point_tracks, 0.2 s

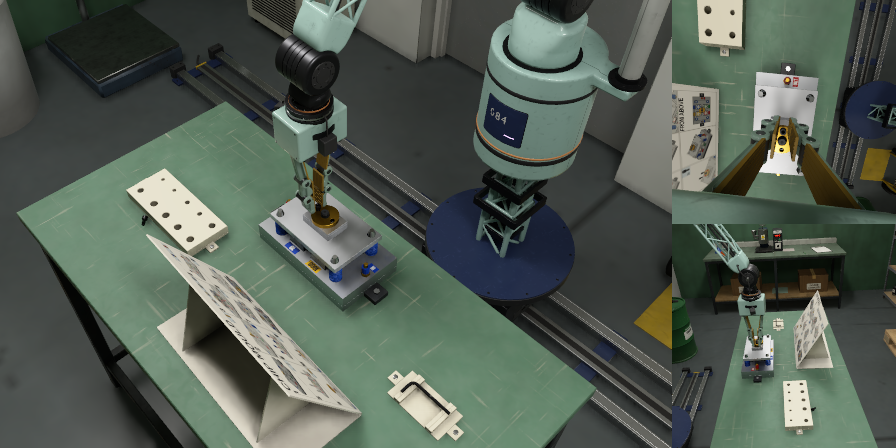R -46 -54 1445, 1 66 75, 77 -49 42, 17. Base. Camera 1198, -1 -66 -75
0: (311.0, 155.4, 1.355)
1: (306.2, 201.4, 1.437)
2: (320.0, 193.0, 1.453)
base: (0.000, 0.000, 0.000)

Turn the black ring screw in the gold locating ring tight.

0: (309.7, 156.6, 1.353)
1: (307.2, 204.1, 1.432)
2: (316.3, 192.8, 1.454)
